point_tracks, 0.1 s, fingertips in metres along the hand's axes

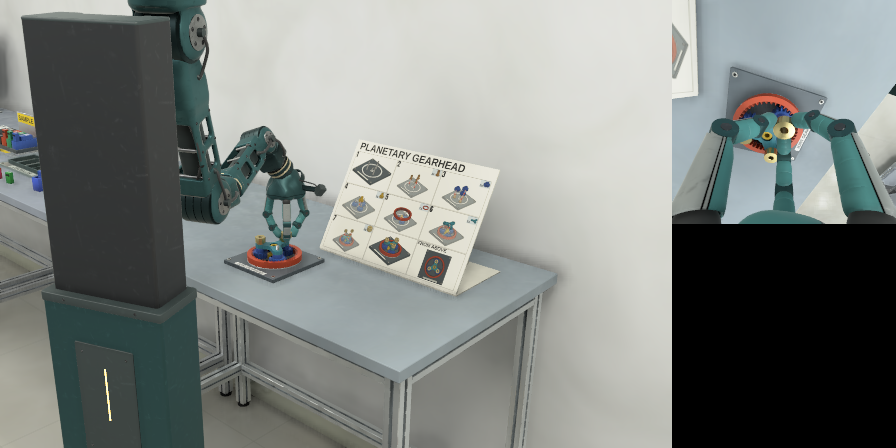R -119 22 1840, -1 94 34, -81 19 -55, 21, tips 0 -18 152, 16 9 152, -16 9 152. Base. Camera 745, 1 -94 -34
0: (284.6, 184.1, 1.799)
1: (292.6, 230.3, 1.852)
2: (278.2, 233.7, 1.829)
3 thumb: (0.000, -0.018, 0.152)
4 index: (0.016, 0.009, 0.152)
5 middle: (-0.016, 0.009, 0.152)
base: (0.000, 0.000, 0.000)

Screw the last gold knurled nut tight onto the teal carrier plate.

0: (280.7, 183.4, 1.805)
1: (285.6, 229.8, 1.855)
2: (277.5, 232.5, 1.837)
3 thumb: (0.000, -0.009, 0.148)
4 index: (0.005, 0.003, 0.146)
5 middle: (-0.004, 0.002, 0.146)
